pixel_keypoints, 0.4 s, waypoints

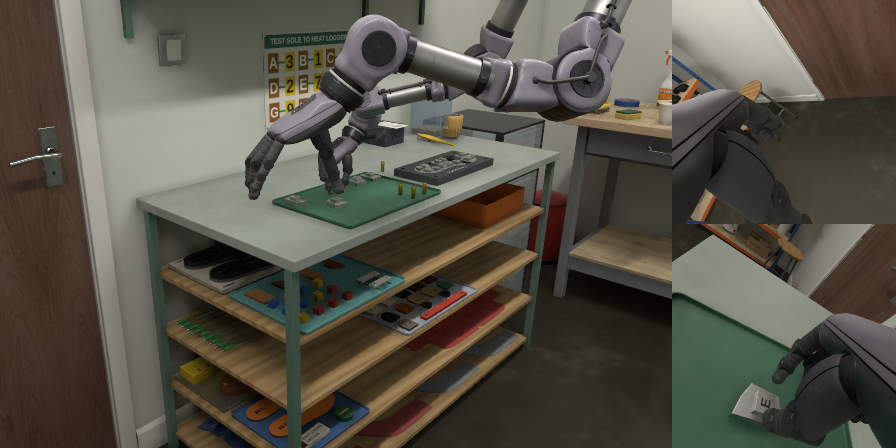R -2 -96 1646, -5 95 31, -82 14 -56, 14, tips 15 27 125, 22 67 126, 5 44 74, -11 40 66, -27 37 59. L -56 -54 874, -1 94 35, 100 -1 5, 96, tips 15 12 123, 26 -105 124, 5 -106 125, -16 -106 122, -40 -102 103. Base. Camera 1389, 1 -94 -35

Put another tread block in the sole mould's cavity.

R501393505504456506492460504t500500500i500500500m500500500r500500500l500500500 L459317500t500500500 B500500500
